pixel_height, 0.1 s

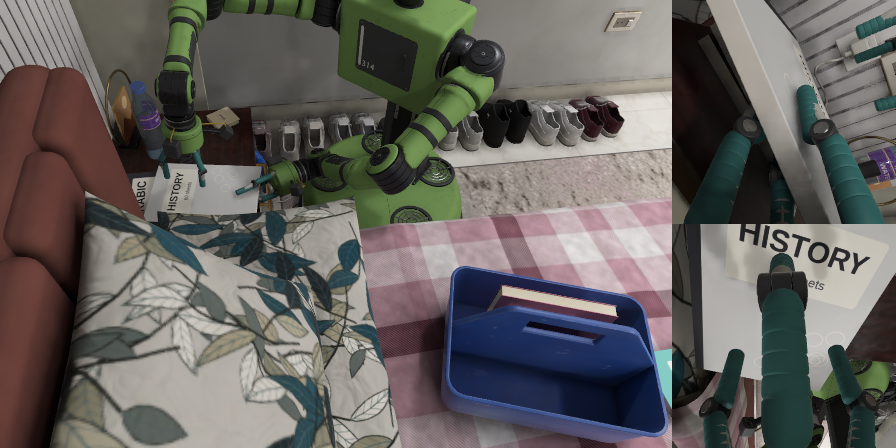R -302 874 798, -5 100 -7, -73 1 68, 85. L -190 958 802, -85 -1 -53, 1 -100 0, 22. Camera 1016, 4 80 60, 100 -5 0

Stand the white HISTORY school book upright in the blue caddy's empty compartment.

R178155200489500507500 L241195057500500500478
